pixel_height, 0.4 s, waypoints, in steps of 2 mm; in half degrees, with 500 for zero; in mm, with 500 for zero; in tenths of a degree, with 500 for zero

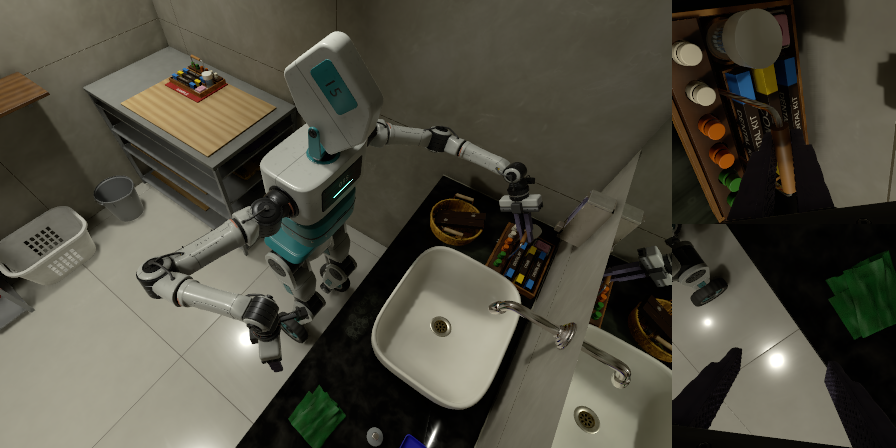R -151 974 292, 0 100 0, 18 0 -98, 87. L 718 1057 727, 34 78 -52, 65 -60 -47, 15. Base. Camera 2007, 1 80 60, 100 -1 0

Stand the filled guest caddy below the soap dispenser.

R276349517 L525238472500500501485 B500500500
